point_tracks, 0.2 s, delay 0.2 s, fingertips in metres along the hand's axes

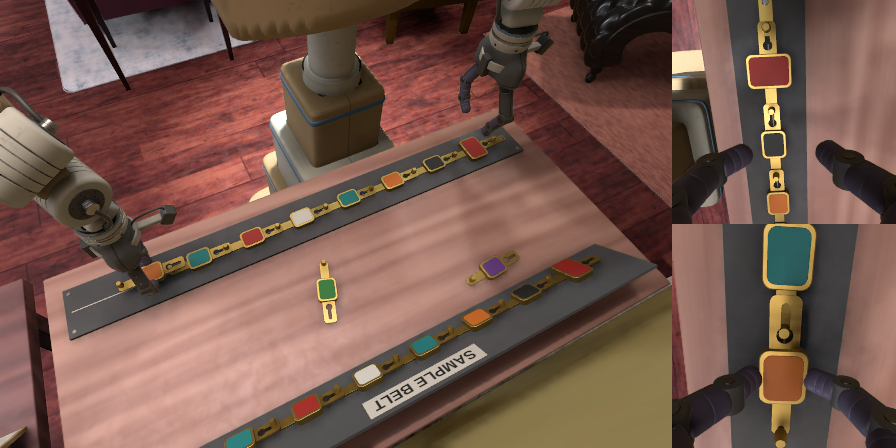R -308 80 657, -2 51 86, 45 78 -45, 27, tips 0 -23 145, 0 21 146. L 250 -190 707, -1 51 86, 43 78 -46, 43, tips 0 30 146, 0 -30 146. Base. Camera 644, 1 -51 -86
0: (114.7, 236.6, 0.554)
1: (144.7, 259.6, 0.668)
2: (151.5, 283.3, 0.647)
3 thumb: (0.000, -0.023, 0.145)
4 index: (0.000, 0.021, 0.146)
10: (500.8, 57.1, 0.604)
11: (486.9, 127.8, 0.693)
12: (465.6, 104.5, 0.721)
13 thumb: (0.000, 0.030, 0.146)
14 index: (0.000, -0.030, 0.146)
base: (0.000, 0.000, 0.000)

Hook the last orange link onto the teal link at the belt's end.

0: (118.6, 240.5, 0.564)
1: (148.6, 266.0, 0.675)
2: (153.2, 282.2, 0.660)
3 thumb: (0.000, -0.002, 0.136)
4 index: (0.000, -0.012, 0.131)
10: (500.8, 57.1, 0.604)
11: (486.9, 127.8, 0.693)
12: (465.6, 104.4, 0.722)
14 index: (0.000, -0.029, 0.147)
